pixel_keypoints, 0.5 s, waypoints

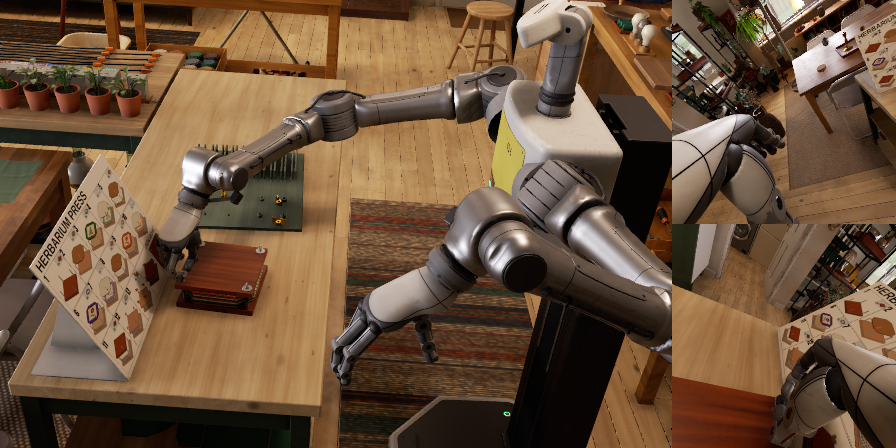R -327 104 1656, -5 83 56, -49 47 -74, 4, tips 17 37 122, 19 67 123, 7 48 70, -11 45 62. L 65 174 1008, -5 83 56, 96 -10 25, 104, tips 9 10 133, 25 -112 135, 6 -113 135, -11 -113 131. Base. Camera 1107, 6 -83 -55

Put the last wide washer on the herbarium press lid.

R344505502350571501345577504t500506498i501496499m500500500r500500500 L557589500 B500500500
